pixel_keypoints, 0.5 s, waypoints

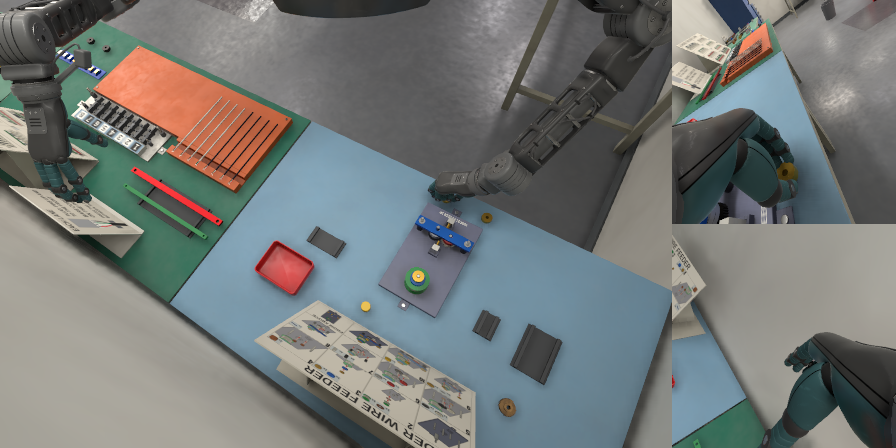R -449 -102 711, 10 40 91, -6 92 -40, 96, tips 15 -12 123, 21 106 124, 4 106 125, -13 107 122. L 301 -74 1039, 10 40 91, 92 32 -24, 19, tips 15 -30 124, 24 -63 125, 6 -65 125, -10 -40 62. Base. Camera 974, -10 -40 -91

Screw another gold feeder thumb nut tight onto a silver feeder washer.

R206356500 L599438397597476410587471407t501485496i499507498m500508497r500499495 B500500500
